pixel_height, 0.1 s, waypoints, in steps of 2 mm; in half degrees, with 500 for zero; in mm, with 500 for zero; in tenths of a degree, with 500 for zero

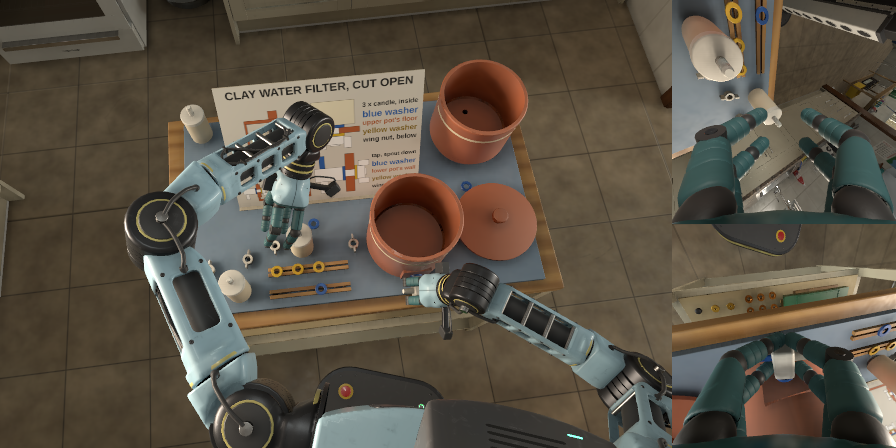R 172 1055 206, -27 95 16, -96 -26 -5, 0, tips 19 -5 130, 19 8 130, -19 18 131, -19 -18 131. L -115 907 288, -30 72 -63, 23 -58 -78, 34, tips 18 25 131, 19 -25 131, -19 -25 132, -19 25 131. Base. Camera 1941, 0 95 32, 100 0 0

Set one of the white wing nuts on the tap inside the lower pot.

R419291443t500502499i500497499m500494498r500505499 L254243489511470544499t500501500i500500500r500501500 B500500500
